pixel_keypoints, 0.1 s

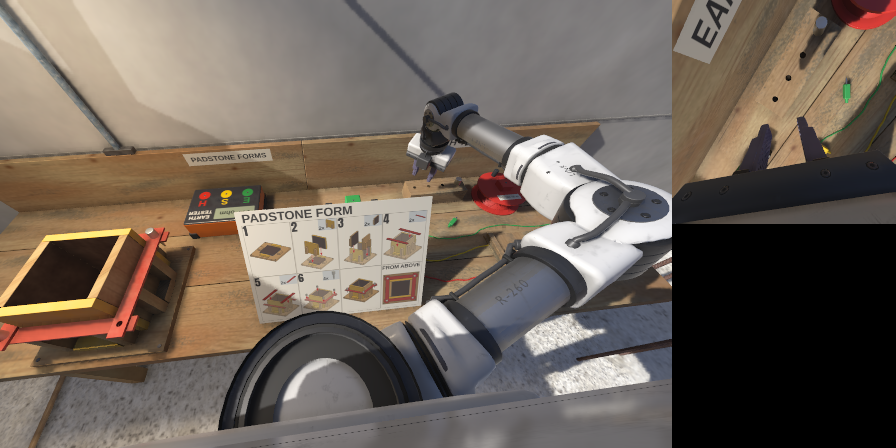R 261 -150 727, 13 41 90, 80 50 -34, 36. Base. Camera 646, 0 -60 -80

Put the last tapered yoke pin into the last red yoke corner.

R616381527596415524613426524
